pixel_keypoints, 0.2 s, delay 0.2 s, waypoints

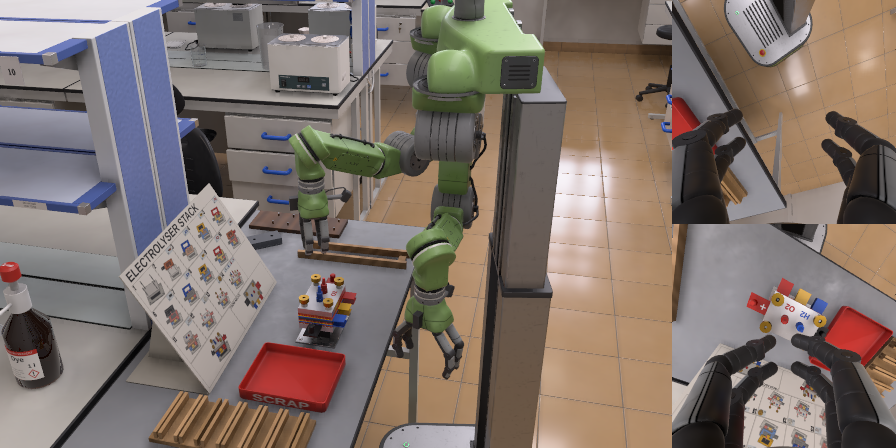R -50 51 1692, 4 88 48, 20 46 -86, 16, tips 18 -16 146, 18 16 147, -18 16 147, -18 -16 147. L 188 274 1468, 4 88 48, 79 27 -56, 93, tips 18 54 147, 18 -54 147, -18 -55 146, -18 55 147. Base. Camera 1076, -4 -88 -48

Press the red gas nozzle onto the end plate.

done
